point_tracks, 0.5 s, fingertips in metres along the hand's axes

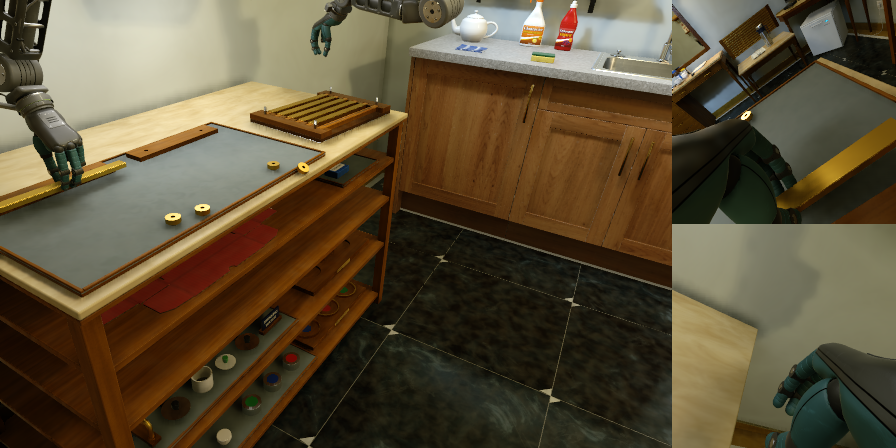R -52 -618 1710, -5 86 50, -67 -40 62, 26, tips 15 27 124, 24 67 125, 6 67 125, -10 40 66. L -546 -86 956, -4 87 48, -86 -28 43, 17, tips 14 -27 124, 23 -59 125, 6 -59 125, -10 -40 60. Base. Camera 1295, 5 -87 -50
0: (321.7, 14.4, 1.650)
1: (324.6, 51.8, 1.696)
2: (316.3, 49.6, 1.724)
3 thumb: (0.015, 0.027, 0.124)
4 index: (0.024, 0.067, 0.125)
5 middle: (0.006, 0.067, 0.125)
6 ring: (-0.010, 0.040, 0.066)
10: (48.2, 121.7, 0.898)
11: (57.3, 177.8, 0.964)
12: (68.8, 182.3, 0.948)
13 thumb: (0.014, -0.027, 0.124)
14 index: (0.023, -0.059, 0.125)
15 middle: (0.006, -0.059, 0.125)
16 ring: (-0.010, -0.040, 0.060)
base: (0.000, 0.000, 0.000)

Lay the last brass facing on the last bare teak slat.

0: (321.5, 14.5, 1.650)
1: (324.6, 51.8, 1.695)
2: (316.2, 49.6, 1.724)
4 index: (0.024, 0.067, 0.126)
5 middle: (0.006, 0.067, 0.126)
10: (95.6, 91.6, 0.936)
11: (103.4, 148.4, 0.999)
12: (110.3, 150.7, 0.989)
13 thumb: (0.016, -0.041, 0.120)
14 index: (0.022, -0.051, 0.123)
15 middle: (0.006, -0.052, 0.122)
16 ring: (-0.010, -0.041, 0.057)
